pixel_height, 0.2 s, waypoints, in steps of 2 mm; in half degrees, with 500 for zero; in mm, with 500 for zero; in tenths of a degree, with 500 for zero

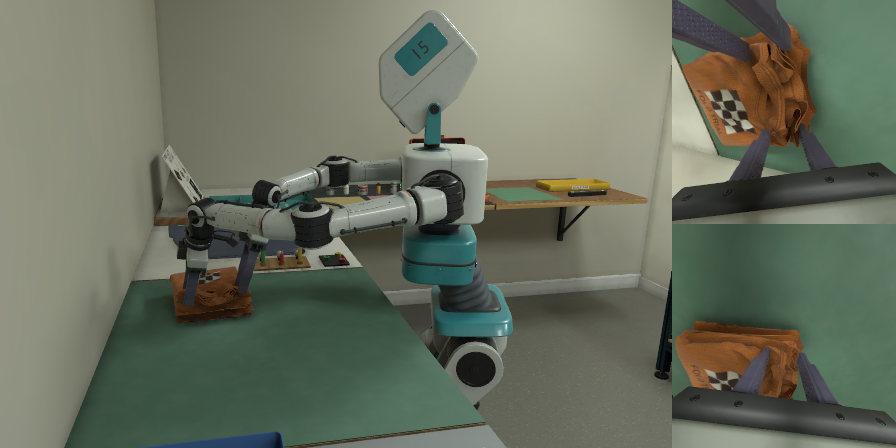R -250 540 1425, -27 95 -14, 29 -6 -96, 52. L -382 546 1384, -27 91 31, 23 37 -90, 52. Base. Camera 1416, 0 25 97, 100 -1 0

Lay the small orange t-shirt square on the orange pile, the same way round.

R240284439495498499499 L188292435495498498499 B500500500
